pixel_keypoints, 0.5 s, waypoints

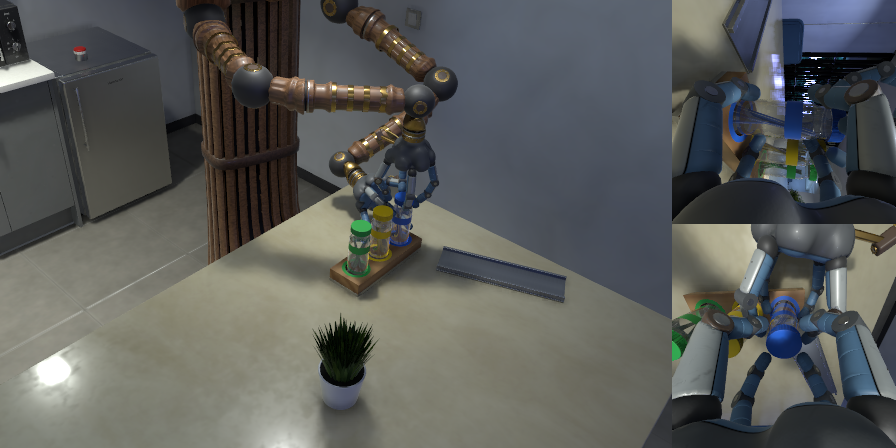R 188 -76 1730, -6 81 58, 100 3 6, 67, tips 0 -43 179, 43 -1 179, 0 43 179, -43 0 179. L 180 -15 1782, 57 60 -56, 66 -74 -11, 96, tips 0 58 179, 58 0 178, -1 -58 179, -58 0 179. Base. Camera 1123, 6 -81 -58

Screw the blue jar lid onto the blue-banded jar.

R573401500558468483575447517t500500500i500500500m500500500r500500500 L537455500577467500547515500t500500500i499501500m500500500r499500500 B500500500
